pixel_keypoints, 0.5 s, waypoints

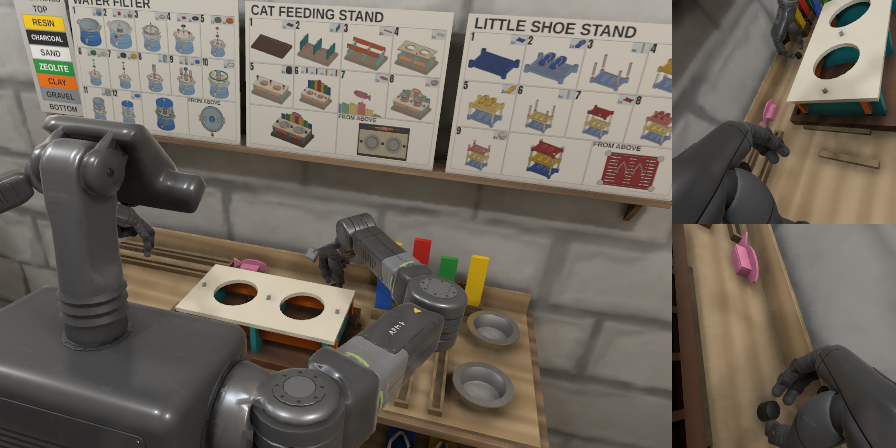R -3 141 1201, 10 84 53, -50 -42 76, 23, tips 15 28 125, 24 66 126, 6 65 126, -10 40 66, -21 39 59. L -453 65 1042, -3 88 47, -88 20 -44, 70, tips 15 -4 125, 23 -89 126, 6 -90 126, -10 -40 66, -22 -39 60. Base. Camera 1510, 3 -88 -47

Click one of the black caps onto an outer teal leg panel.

R493531504499592511496586497t501509498i499492499m500494499r500500500l499500499 L280468500270549501311536499t500501500i500500500m500500500l500500500 B500500500
